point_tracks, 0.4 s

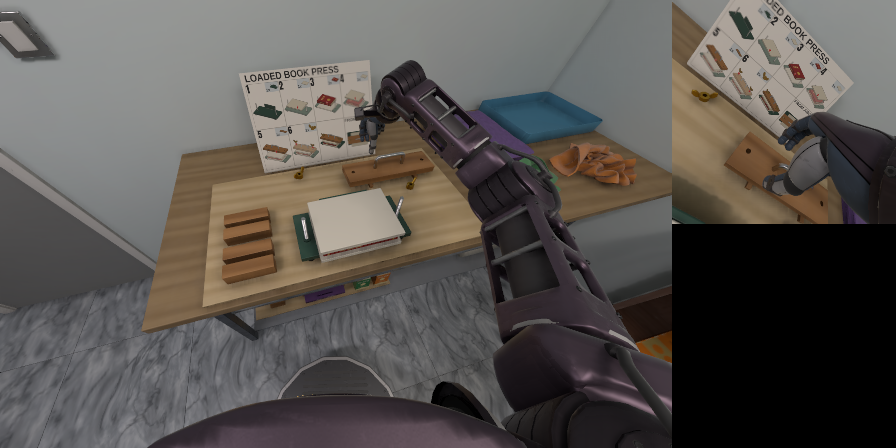R 87 -217 604, -1 61 80, -22 -78 59, 44, tips 13 11 105, 20 67 105, 5 68 105, -8 34 56, -18 33 50. Base. Camera 529, 0 -60 -80
0: (373.6, 95.2, 0.508)
1: (370.9, 149.3, 0.585)
2: (363.7, 136.0, 0.622)
3: (0.013, 0.011, 0.105)
4: (0.020, 0.067, 0.105)
5: (0.005, 0.068, 0.105)
6: (-0.008, 0.034, 0.056)
7: (-0.018, 0.033, 0.050)
base: (0.000, 0.000, 0.000)

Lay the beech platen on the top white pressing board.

0: (373.5, 95.0, 0.507)
1: (370.8, 149.2, 0.584)
2: (363.6, 135.8, 0.621)
4: (0.020, 0.068, 0.105)
6: (-0.008, 0.034, 0.055)
7: (-0.018, 0.033, 0.049)
base: (0.056, -0.076, 0.041)
